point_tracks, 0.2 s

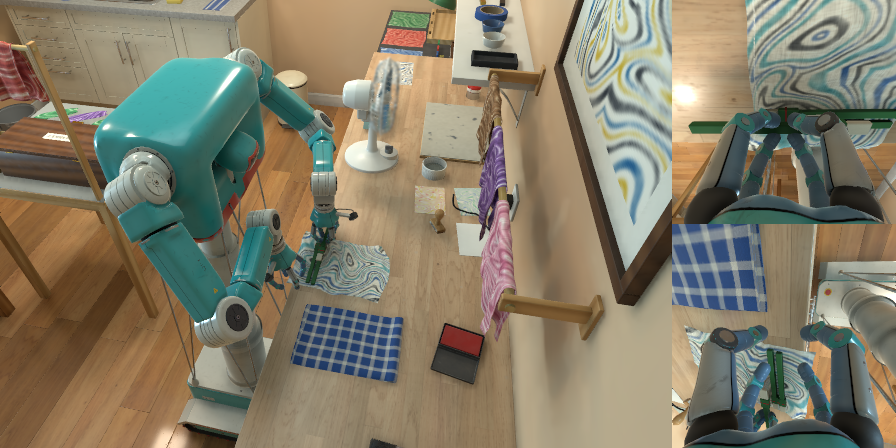R -125 154 1331, 26 73 63, -51 -45 73, 49, tips 0 -31 123, 31 0 123, 0 31 123, -32 0 123. L -34 42 1486, 0 72 69, 55 58 -60, 15, tips 0 14 122, 14 0 122, 0 -15 123, -15 0 122. Base. Camera 2011, -1 -73 -69
0: (275.4, 248.2, 1.255)
1: (295.8, 285.2, 1.305)
2: (284.7, 271.9, 1.356)
3: (0.000, -0.031, 0.123)
4: (0.031, 0.000, 0.123)
5: (0.000, 0.031, 0.123)
6: (-0.032, 0.000, 0.123)
10: (323.4, 207.7, 1.403)
11: (327.2, 239.8, 1.475)
12: (321.1, 233.0, 1.497)
13: (0.000, 0.014, 0.122)
14: (0.014, 0.000, 0.122)
15: (0.000, -0.015, 0.123)
16: (-0.015, 0.000, 0.122)
base: (0.000, 0.000, 0.000)

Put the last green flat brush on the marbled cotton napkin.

3: (0.000, -0.032, 0.123)
4: (0.032, 0.000, 0.123)
5: (0.000, 0.032, 0.123)
10: (318.2, 215.5, 1.383)
11: (321.0, 246.3, 1.459)
12: (317.4, 242.2, 1.472)
13: (0.000, 0.006, 0.118)
14: (0.004, 0.000, 0.117)
15: (0.000, -0.002, 0.117)
16: (-0.003, 0.000, 0.117)
